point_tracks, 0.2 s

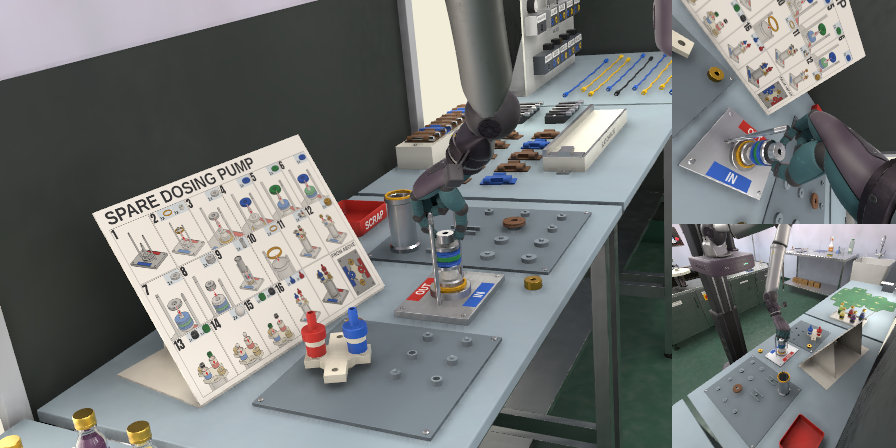R 173 12 1299, 28 79 54, -84 -6 53, 16, tips 14 25 124, 16 68 125, 7 45 63, -10 43 56, -22 42 51. Base. Camera 1369, -13 -94 -32
0: (427.3, 167.7, 1.234)
1: (454.8, 231.4, 1.289)
2: (433.8, 230.0, 1.308)
3: (0.014, 0.025, 0.124)
4: (0.016, 0.068, 0.125)
5: (0.007, 0.045, 0.063)
6: (-0.010, 0.043, 0.056)
7: (-0.022, 0.042, 0.051)
base: (0.000, 0.000, 0.000)

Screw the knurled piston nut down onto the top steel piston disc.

0: (437.2, 163.3, 1.237)
1: (456.2, 230.6, 1.292)
2: (432.2, 233.0, 1.297)
3: (0.014, 0.023, 0.124)
4: (0.015, 0.069, 0.125)
5: (0.007, 0.044, 0.068)
6: (-0.010, 0.041, 0.059)
7: (-0.021, 0.040, 0.053)
